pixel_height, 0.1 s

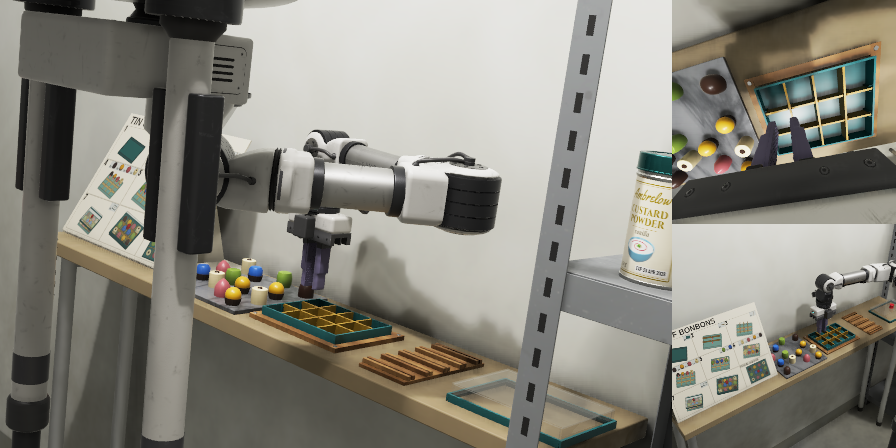R 6 373 1565, 0 100 0, 68 0 -73, 18. Camera 440, 2 17 99, 99 -12 0

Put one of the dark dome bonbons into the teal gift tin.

R311270071500506500520
